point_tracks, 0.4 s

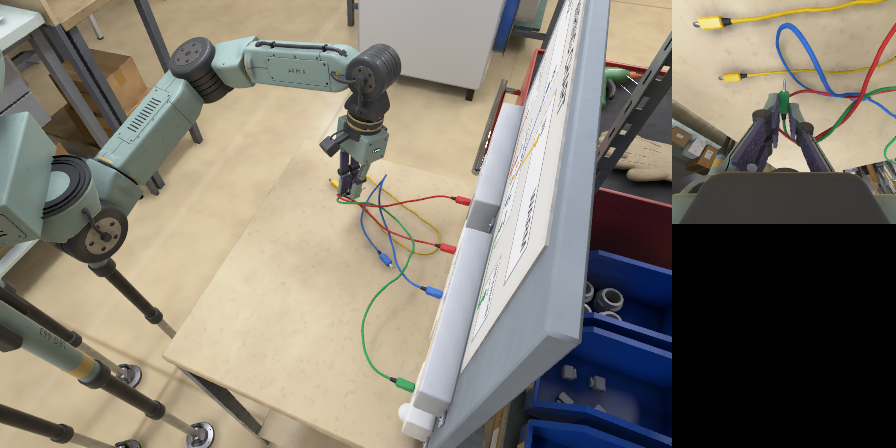R 32 -73 837, -11 68 73, 58 64 -50, 11. Base. Camera 716, -4 -59 -81
0: (360.4, 136.8, 0.749)
1: (346.5, 182.0, 0.845)
2: (355.8, 191.2, 0.829)
base: (0.000, 0.000, 0.000)

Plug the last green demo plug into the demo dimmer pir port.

0: (358.3, 161.7, 0.671)
1: (353.1, 204.6, 0.773)
2: (356.4, 213.0, 0.762)
